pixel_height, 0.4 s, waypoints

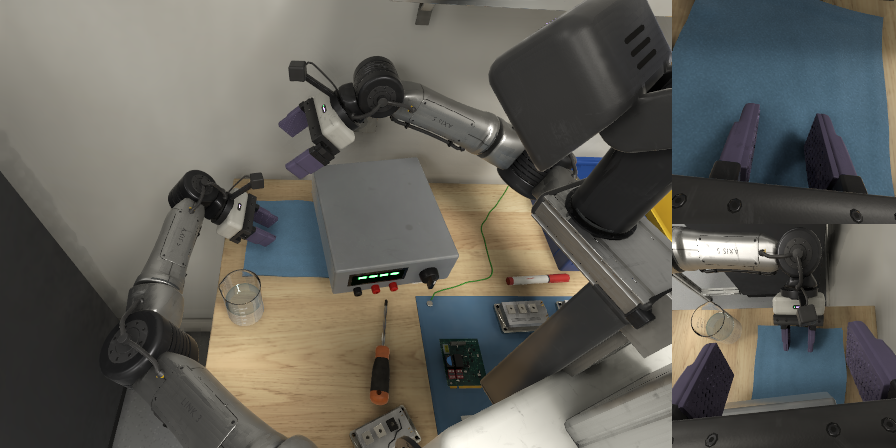R -37 508 547, -75 64 -14, -19 0 98, 94. L -95 746 541, 79 61 0, -1 0 -100, 40. Base. Camera 771, 6 80 60, 100 -7 0

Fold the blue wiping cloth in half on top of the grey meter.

R294146263499500500500 L252232020500499501500 B500500500
